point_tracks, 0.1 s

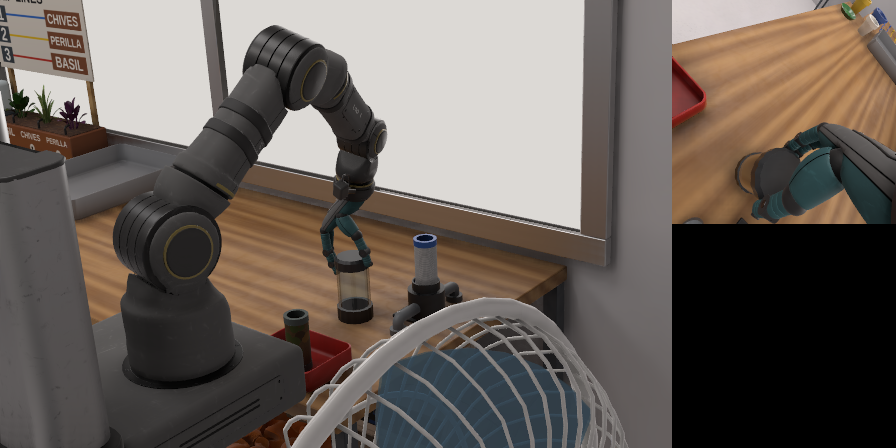R 26 63 1676, 36 93 9, -68 19 71, 55, tips 13 6 106, 17 74 107, 4 75 106. Base. Camera 1528, -7 -93 -35
0: (324.3, 192.3, 1.665)
1: (367.5, 258.0, 1.650)
2: (335.0, 265.7, 1.703)
3: (0.013, 0.006, 0.106)
4: (0.017, 0.074, 0.107)
5: (0.004, 0.075, 0.106)
base: (0.000, 0.000, 0.000)

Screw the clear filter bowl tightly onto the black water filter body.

0: (324.8, 195.4, 1.667)
1: (372.2, 260.1, 1.645)
2: (331.5, 269.7, 1.711)
3: (0.013, -0.006, 0.104)
4: (0.018, 0.083, 0.105)
5: (0.004, 0.080, 0.106)
